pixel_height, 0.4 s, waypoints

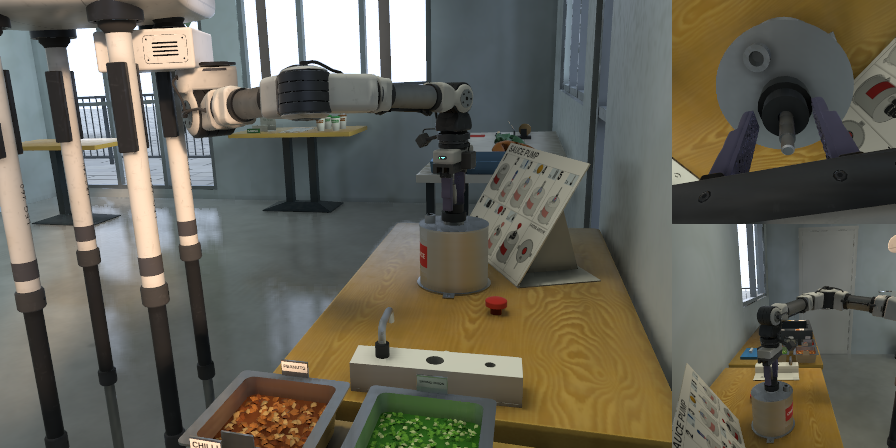R 245 279 1247, 0 100 1, 56 -1 83, 52. Base. Camera 467, -1 25 97, 100 5 0

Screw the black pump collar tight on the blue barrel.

R453203185500399500485 B500500499
